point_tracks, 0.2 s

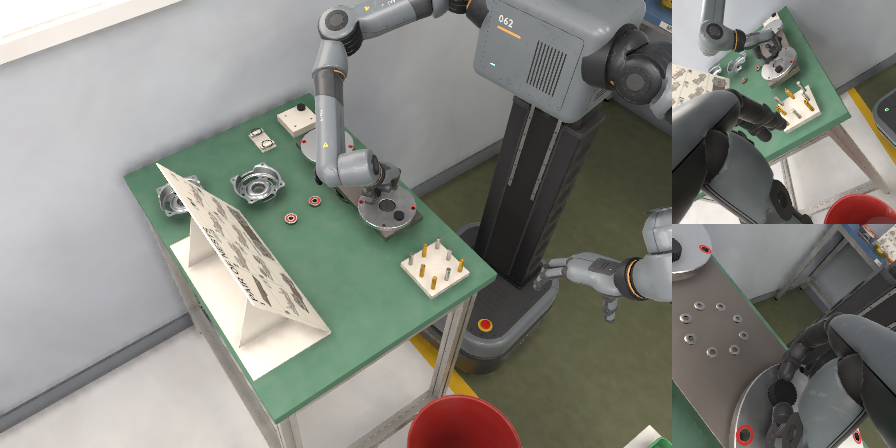R 103 -73 1418, 3 62 78, 59 -65 49, 9, tips 17 28 107, 25 62 109, 6 45 63, -14 43 56. L 427 124 1015, 3 62 78, 68 56 -47, 96, tips 17 13 122, 29 -106 123, 6 -107 125, -18 -107 121. Base. Camera 1124, -3 -62 -78
0: (378.4, 158.8, 1.324)
1: (373.6, 197.0, 1.411)
2: (380.2, 189.6, 1.425)
3: (0.017, 0.028, 0.107)
4: (0.025, 0.062, 0.109)
5: (0.006, 0.045, 0.063)
6: (-0.014, 0.043, 0.056)
10: (600.8, 254.2, 0.922)
11: (607.7, 314.8, 0.988)
12: (549.8, 273.8, 1.043)
13: (0.017, 0.013, 0.122)
14: (0.029, -0.106, 0.123)
15: (0.006, -0.107, 0.125)
16: (-0.018, -0.107, 0.121)
base: (0.000, 0.000, 0.000)

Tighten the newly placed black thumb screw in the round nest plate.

0: (377.8, 159.1, 1.323)
1: (372.8, 195.4, 1.414)
2: (380.0, 192.6, 1.419)
3: (0.019, 0.039, 0.102)
4: (0.024, 0.048, 0.100)
6: (-0.013, 0.043, 0.056)
10: (600.8, 254.3, 0.922)
11: (607.7, 314.9, 0.988)
12: (549.8, 273.9, 1.043)
